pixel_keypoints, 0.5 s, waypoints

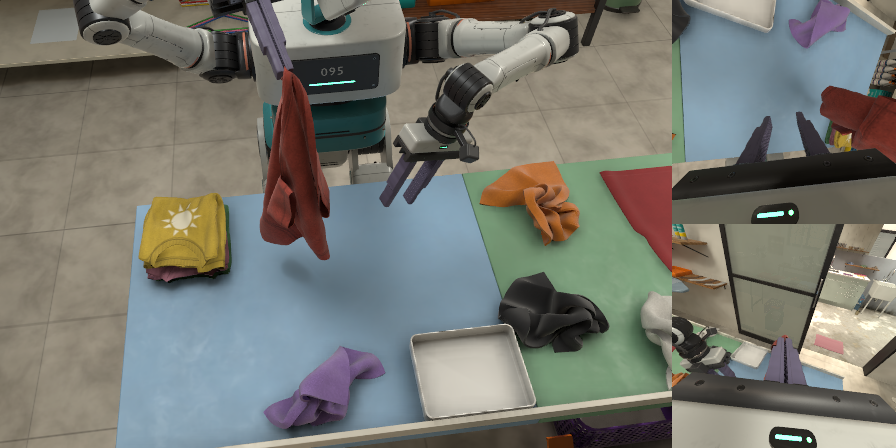R -78 -228 911, 36 91 -18, -92 32 -22, 2. L 117 -51 1168, -36 64 68, -83 11 -54, 46. Base. Camera 1115, -1 -60 -80

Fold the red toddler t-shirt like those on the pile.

R407163506453255511443262511 L608393481555454481579442491
